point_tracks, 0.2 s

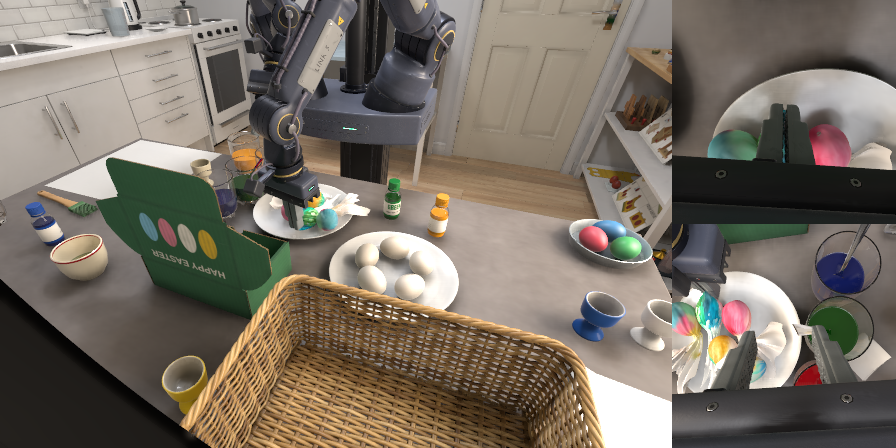R -149 -200 743, -21 97 13, -91 -24 34, 48. L -83 -4 710, 7 74 66, -82 -33 46, 2. Base. Camera 454, -1 -81 -59
0: (277.0, 73.8, 0.728)
1: (279.7, 132.9, 0.732)
2: (253.5, 128.2, 0.755)
10: (285.4, 172.3, 0.630)
11: (290.9, 219.4, 0.715)
12: (299.1, 222.9, 0.705)
base: (0.000, 0.000, 0.000)

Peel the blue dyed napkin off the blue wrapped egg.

0: (297.7, 82.8, 0.720)
1: (299.2, 142.2, 0.721)
2: (272.2, 136.9, 0.745)
10: (278.6, 176.3, 0.614)
11: (288.3, 219.3, 0.708)
12: (297.4, 222.6, 0.698)
